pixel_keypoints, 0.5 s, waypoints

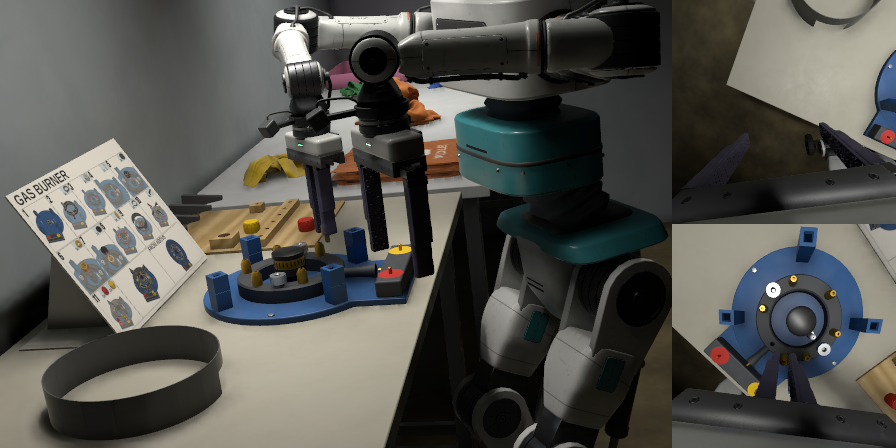R -18 4 1746, 14 95 28, -47 -19 86, 16. L 84 39 1311, 14 95 28, -36 -21 91, 128. Base. Camera 587, -14 -95 -28

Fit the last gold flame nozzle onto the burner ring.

R485427488498529492492525484 L552411500541523500588564500 B500500500
